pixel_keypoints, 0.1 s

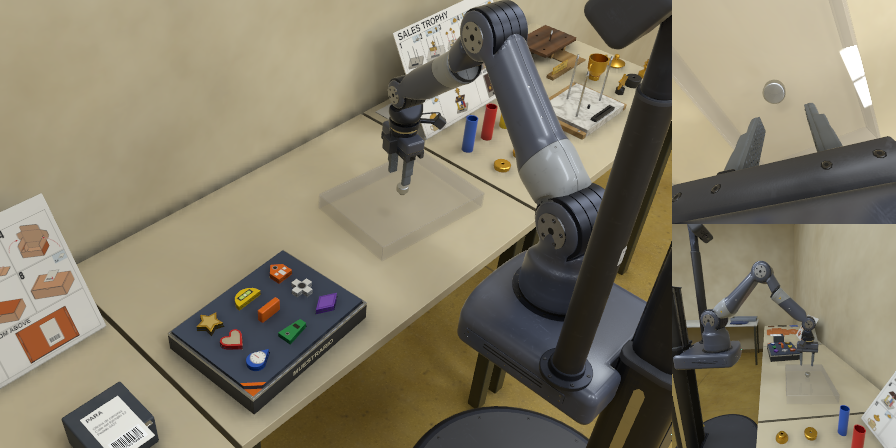R 149 -119 1859, -3 76 65, 47 58 -66, 48. Base. Camera 1232, 2 -76 -65

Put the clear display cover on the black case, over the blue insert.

R571357508560408508574432507 B500500500
